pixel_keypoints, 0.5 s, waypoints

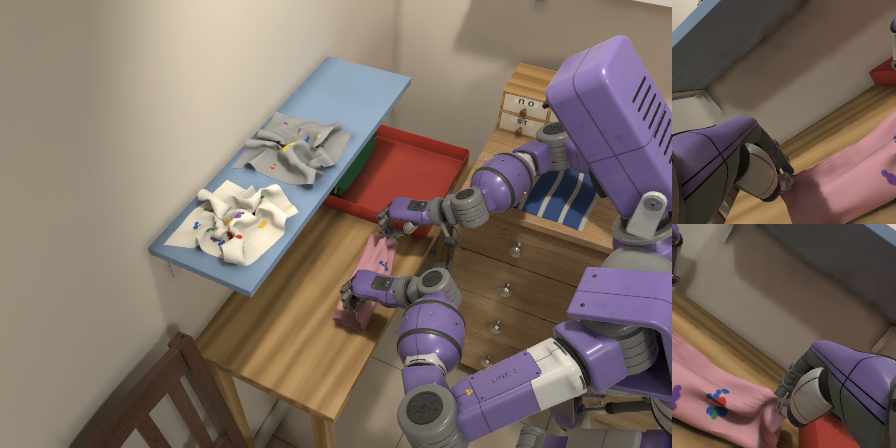R 123 24 1466, -35 52 78, -86 -51 -5, 0, tips 15 44 122, 21 57 125, 4 54 124, -12 52 122. L 44 163 1333, -35 51 79, 86 51 4, 0, tips 16 -45 122, 21 -57 125, 4 -53 124, -12 -51 121. Base. Camera 1168, -4 -68 -73

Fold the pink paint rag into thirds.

R559473512546519511539513512t502515494i499488496m501496499r500500500 L526573514513616513505610514t502485493i499513495m500502499r500500500 B500500500
